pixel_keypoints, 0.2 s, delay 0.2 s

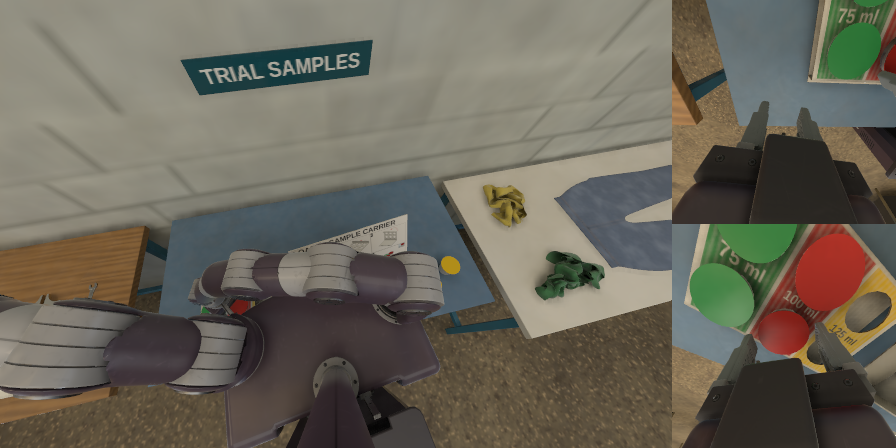R -363 290 807, -2 48 88, 56 -72 40, 85. L -536 362 713, 0 48 88, 100 -4 2, 42. Base. Camera 926, 0 -48 -88

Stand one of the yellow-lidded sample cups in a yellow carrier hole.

R388571501390605499414566504 L303666499342667499322668499 B500500500
